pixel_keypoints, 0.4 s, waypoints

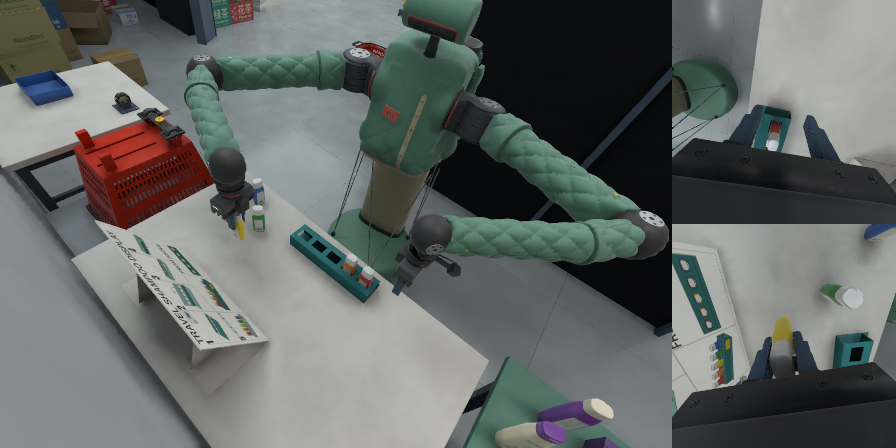R -286 -7 913, -13 63 76, 55 -59 59, 26. L 179 154 841, -12 63 76, -63 54 -55, 58. Base. Camera 891, 12 -63 -76

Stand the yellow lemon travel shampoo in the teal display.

R453467511448515513456503507 L580548500558599500573571500 B500500500
